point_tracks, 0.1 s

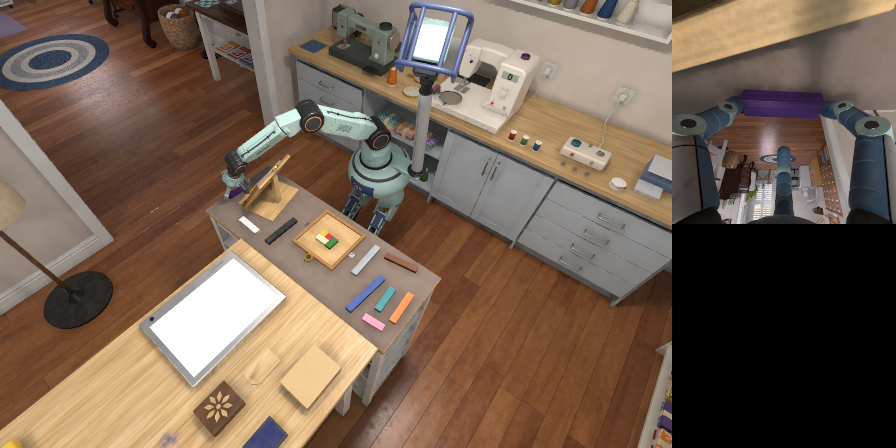R -487 -171 1710, -32 32 89, -92 12 -38, 83, tips 0 -57 147, 43 28 146, -35 20 146. Base. Camera 2126, 0 -62 -79
0: (232.8, 175.0, 1.603)
1: (242.1, 185.4, 1.729)
2: (219.5, 187.3, 1.690)
3: (0.000, -0.057, 0.147)
4: (0.043, 0.028, 0.146)
5: (-0.035, 0.020, 0.146)
base: (0.000, 0.000, 0.000)

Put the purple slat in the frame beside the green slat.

0: (232.7, 174.5, 1.600)
1: (240.3, 185.1, 1.723)
2: (221.2, 186.6, 1.691)
3: (0.000, -0.050, 0.146)
4: (0.036, 0.018, 0.146)
5: (-0.033, 0.019, 0.145)
